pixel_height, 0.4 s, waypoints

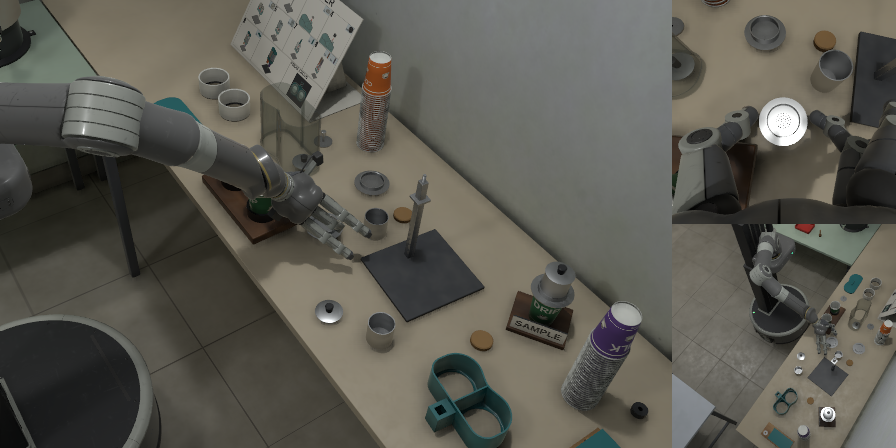R 39 1159 1134, 50 77 40, 63 -1 -78, 71, tips 0 -48 176, 30 125 157, 0 46 178, -30 125 157. Base. Camera 1217, 4 73 69, 100 -6 0

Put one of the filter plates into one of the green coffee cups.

R321221026500500500501t500499500i500500500m500501500r500500500
